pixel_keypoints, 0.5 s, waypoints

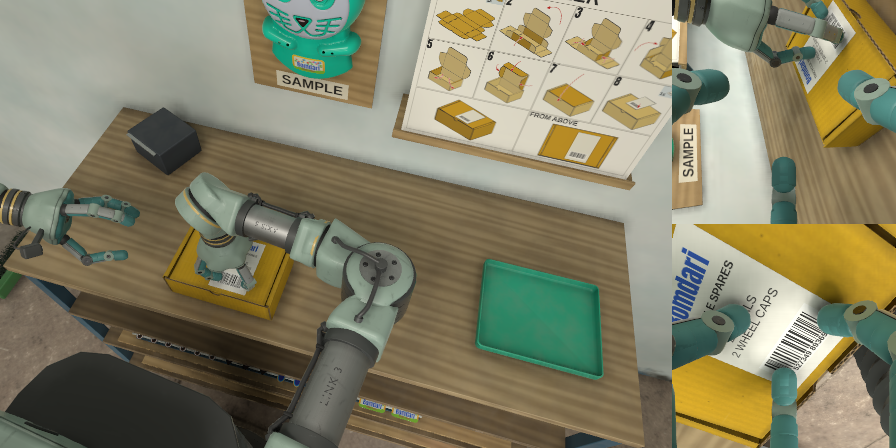R -197 92 890, -3 51 86, -27 82 -50, 47, tips 0 -32 147, 28 16 146, -27 16 146. L -366 9 799, 92 22 33, -26 96 10, 74, tips 0 45 146, 39 -23 146, -39 -22 146. Base. Camera 884, 4 -54 -84

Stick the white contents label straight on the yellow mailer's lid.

R408525401426540423408609402t500486500i512507500m487507500 L213483501t500500500i500500500m500500500 B500500500
